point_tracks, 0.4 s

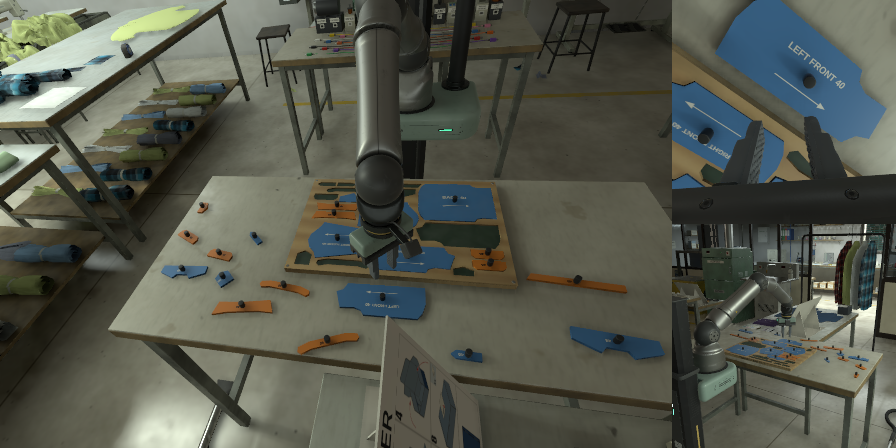R 95 87 681, 13 69 71, -83 46 -30, 33. Base. Camera 616, -12 -70 -71
0: (380.3, 225.1, 0.595)
1: (392.4, 259.5, 0.689)
2: (371.5, 272.7, 0.673)
base: (0.000, 0.000, 0.000)

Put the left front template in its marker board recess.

0: (379.3, 245.8, 0.579)
1: (389.2, 276.9, 0.675)
2: (372.3, 294.6, 0.652)
